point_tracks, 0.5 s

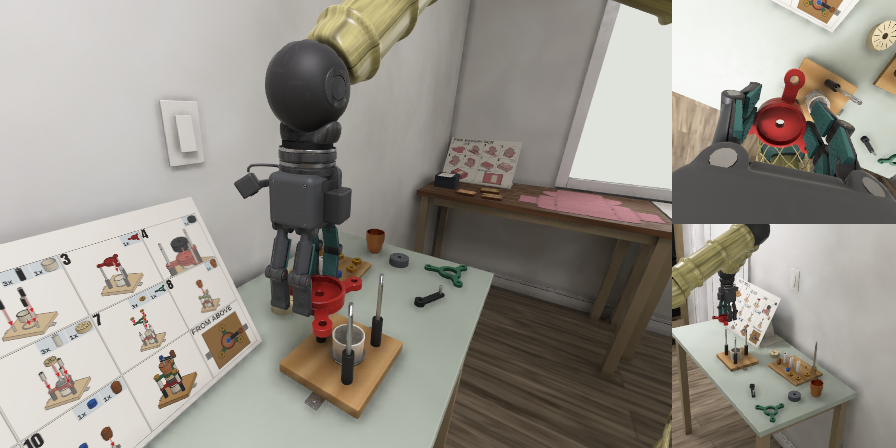R -37 77 395, -4 94 35, 40 -30 86, 65. Base. Camera 423, 3 -94 -35
0: (306.6, 192.1, 0.354)
1: (288.7, 299.7, 0.359)
2: (320.8, 268.2, 0.432)
base: (0.000, 0.000, 0.000)

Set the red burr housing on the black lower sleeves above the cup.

0: (345.6, 176.4, 0.434)
1: (327.5, 262.5, 0.444)
2: (354.7, 244.4, 0.507)
